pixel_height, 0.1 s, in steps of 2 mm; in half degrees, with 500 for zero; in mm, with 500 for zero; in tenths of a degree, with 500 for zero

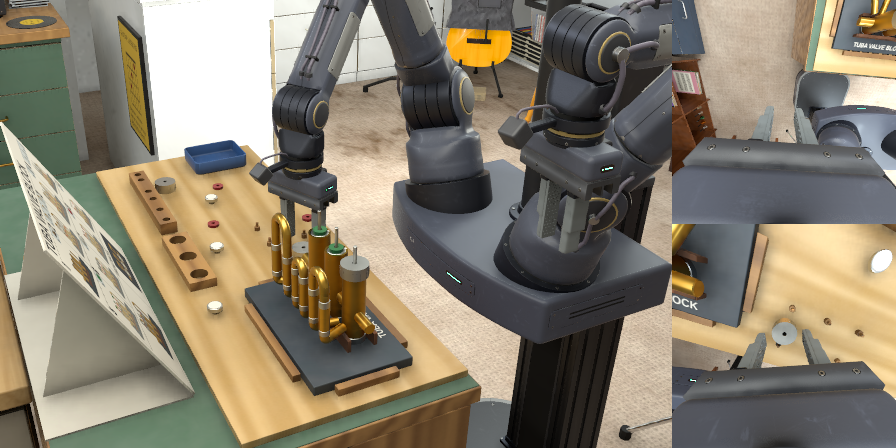R -50 671 1177, 1 100 0, -78 0 63, 52. L 259 459 814, 0 100 0, -44 0 90, 29. Base. Camera 1583, 0 48 88, 100 -1 0

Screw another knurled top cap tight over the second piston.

R302236455500500500500 L557233562500500500500
